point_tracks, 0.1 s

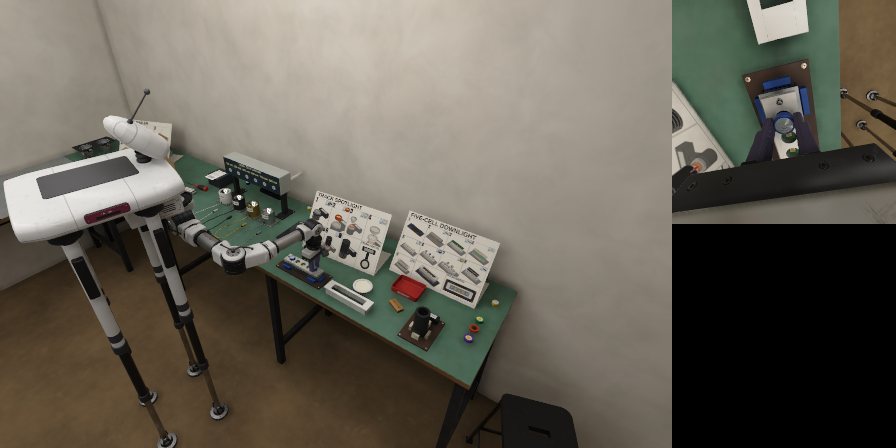R -100 198 1781, -1 82 58, -60 46 -66, 27. Base. Camera 1247, 0 -82 -57
0: (312.7, 245.5, 1.711)
1: (316.5, 263.2, 1.796)
2: (310.0, 268.7, 1.765)
base: (0.000, 0.000, 0.000)

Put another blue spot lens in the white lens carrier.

0: (312.7, 246.6, 1.716)
1: (314.7, 265.8, 1.792)
2: (311.9, 268.1, 1.779)
